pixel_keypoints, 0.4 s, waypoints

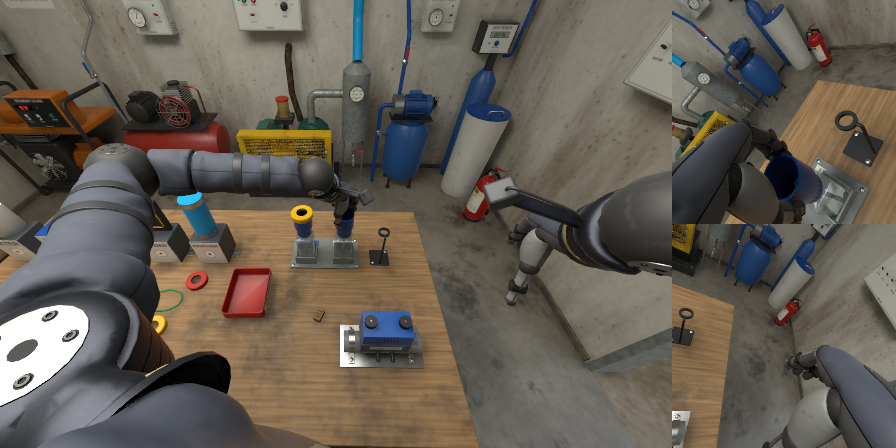R 271 63 386, 0 69 72, 47 -63 61, 96, tips 15 -12 123, 21 106 124, 4 106 125, -13 107 122, -28 104 102. L 23 -17 691, 0 69 72, -48 63 -61, 44, tips 15 -17 124, 24 -76 125, 7 -75 125, -10 -41 58, -21 -40 53. Base. Camera 669, 0 -69 -72

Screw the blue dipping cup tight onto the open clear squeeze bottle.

R727474501 L509436501500493518516486483t501478496i499512498m500511497r500499498l500499499 B500500500
